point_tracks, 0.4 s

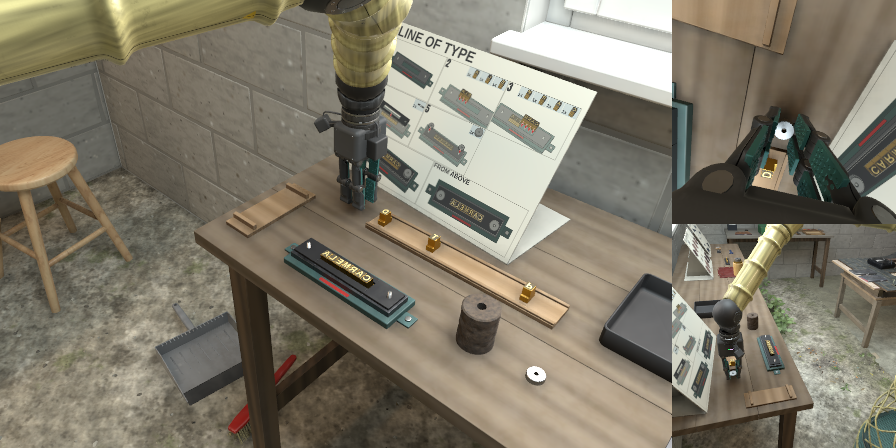R 41 -57 1092, 0 79 61, 69 -44 58, 22. Base. Camera 1416, 0 -79 -61
0: (359.1, 133.5, 1.019)
1: (350.0, 196.6, 1.080)
2: (365.3, 187.1, 1.104)
base: (0.000, 0.000, 0.000)

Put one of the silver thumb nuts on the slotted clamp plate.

0: (360.2, 126.6, 0.948)
1: (363.0, 189.3, 1.022)
2: (367.6, 182.1, 1.035)
